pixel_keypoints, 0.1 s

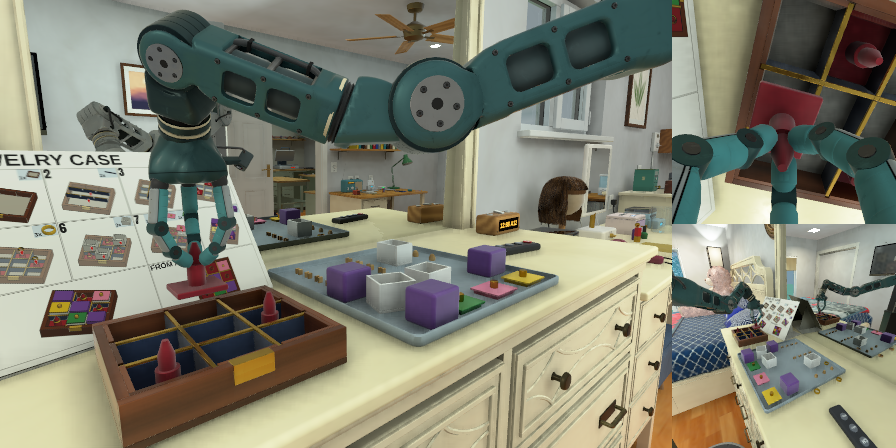R -183 39 494, 3 99 16, 40 13 -91, 11, tips 0 -14 152, 11 6 152, -13 7 152. Base. Camera 238, -2 -99 -15

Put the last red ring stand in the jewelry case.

R352421505360556494361562515t500508496i490493494m509493495 B500500500
